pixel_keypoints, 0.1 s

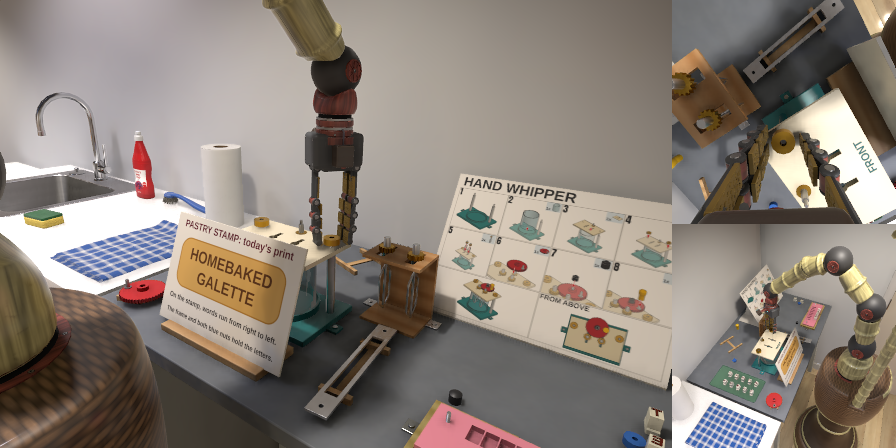R -8 15 783, -3 95 32, -91 10 -40, 41. Base. Camera 448, 3 -94 -33

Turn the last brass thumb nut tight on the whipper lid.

R496414500503504515485516485 B500500500
